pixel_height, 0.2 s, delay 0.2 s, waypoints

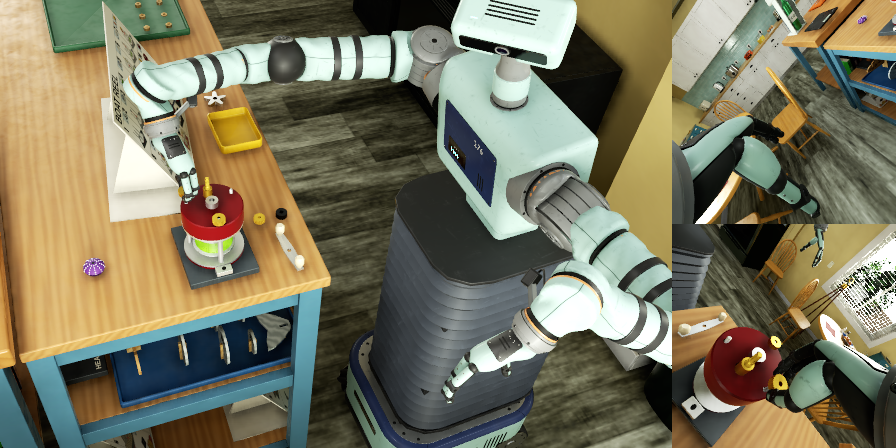R -207 1015 1023, 1 100 0, 50 0 -87, 17, tips 13 25 105, 20 54 105, 6 55 105. L 278 939 585, 0 100 0, 92 0 39, 81, tips 13 10 103, 18 -89 104, 3 -90 105. Base. Camera 1188, 6 73 68, 100 -8 0

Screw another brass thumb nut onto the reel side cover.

R184189174500500500485t500513496i499494498m499491496 L477381248500500500500 B500500500
